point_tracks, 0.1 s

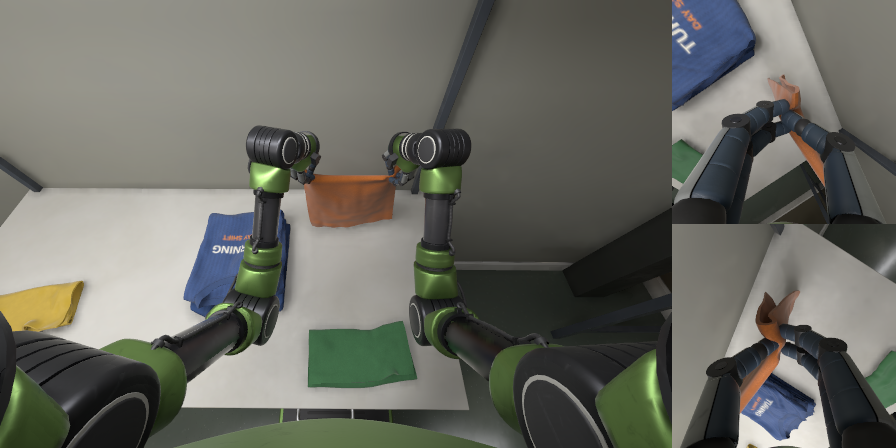R 159 -131 745, 0 29 96, 57 79 -24, 0, tips 0 -13 145, 12 2 146, -12 3 146. L -76 -132 745, 1 30 96, 58 -78 24, 0, tips 0 6 144, 12 -3 147, -12 3 143. Base. Head 0 57. Camera 1663, 0 -54 -84
0: (404.3, 150.7, 0.630)
1: (391.4, 172.0, 0.747)
2: (395.9, 177.5, 0.742)
3: (0.000, -0.013, 0.145)
4: (0.012, 0.002, 0.146)
5: (-0.012, 0.003, 0.146)
10: (301.8, 150.0, 0.630)
11: (309.3, 171.6, 0.747)
12: (304.9, 177.0, 0.743)
13: (0.000, 0.006, 0.144)
14: (0.012, -0.003, 0.147)
15: (-0.012, 0.003, 0.143)
base: (0.000, 0.000, 0.000)
head: (0.001, 1.000)

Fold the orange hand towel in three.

0: (402.6, 161.6, 0.652)
1: (390.2, 181.4, 0.769)
2: (394.7, 186.7, 0.764)
3: (0.000, 0.016, 0.129)
4: (0.012, -0.020, 0.133)
5: (-0.012, -0.018, 0.134)
10: (303.2, 161.3, 0.653)
11: (310.3, 181.0, 0.769)
12: (306.0, 186.3, 0.764)
13: (0.000, -0.018, 0.129)
14: (0.012, 0.021, 0.133)
15: (-0.012, 0.017, 0.135)
